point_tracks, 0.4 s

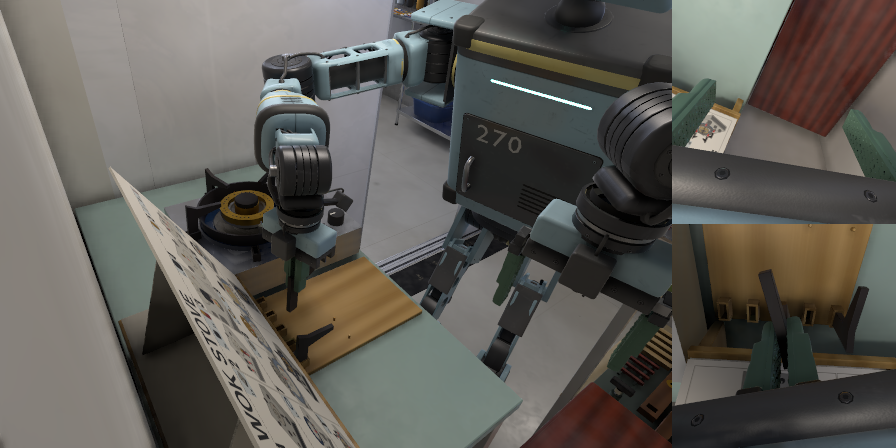R -67 96 704, -10 82 57, 79 41 -45, 8. L 232 103 443, -8 80 59, 75 44 -50, 110. Base. Camera 1426, 8 -80 -59
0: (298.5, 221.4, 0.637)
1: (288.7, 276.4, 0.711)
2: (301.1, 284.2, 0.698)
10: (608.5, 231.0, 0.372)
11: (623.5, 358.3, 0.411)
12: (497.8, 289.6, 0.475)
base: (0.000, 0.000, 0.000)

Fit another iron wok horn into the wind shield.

0: (298.8, 186.5, 0.671)
1: (291.1, 245.7, 0.738)
2: (302.6, 246.0, 0.740)
10: (608.7, 231.3, 0.372)
11: (623.8, 358.6, 0.411)
12: (498.0, 290.0, 0.475)
